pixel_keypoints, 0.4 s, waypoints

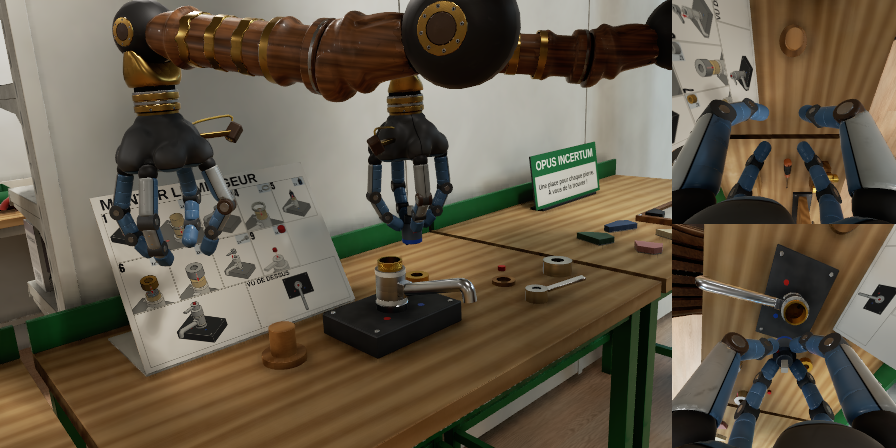R 130 -8 1007, 9 96 25, -22 -23 95, 28, tips 0 -23 178, 25 0 178, 0 25 178, -23 0 179. L -222 28 819, 7 97 24, 99 -4 -13, 65, tips 0 43 179, 43 0 178, 0 -42 179, -43 0 179. Base. Camera 427, -7 -97 -24

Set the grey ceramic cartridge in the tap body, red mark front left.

R547390473551500478551493466t500514492i480500489m500479489r522500488 L329401500369527500314530500t500500500i500500500m500500500r500499500 B500500500
